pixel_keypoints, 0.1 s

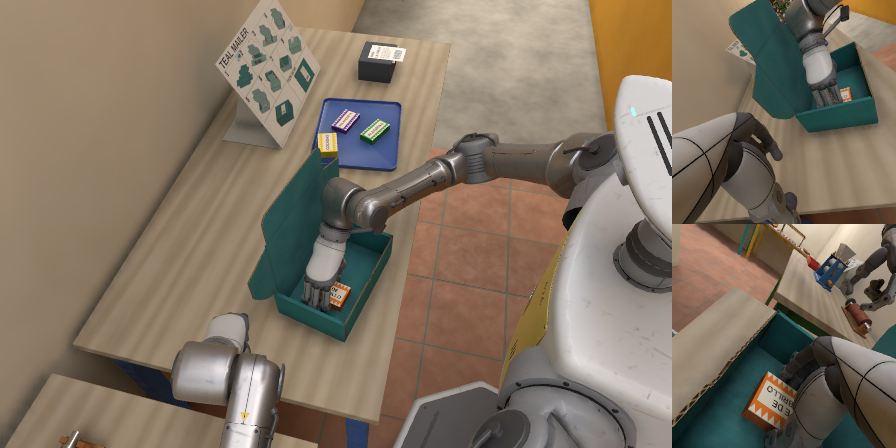R -13 158 1069, 3 62 78, -45 71 -55, 54, tips 12 9 133, 25 79 136, 7 80 136, -11 79 131. L -165 239 863, 3 62 78, 11 78 -62, 28, tips 15 -20 122, 16 -82 124, 7 -47 80, -11 -44 71. Base. Camera 957, -3 -62 -78

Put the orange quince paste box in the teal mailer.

R491559500502580503484627496t499494500i500511499m500512499r500512500 L396650500409716498409674502t500501500i500500500m500500500r500500499 B500500500
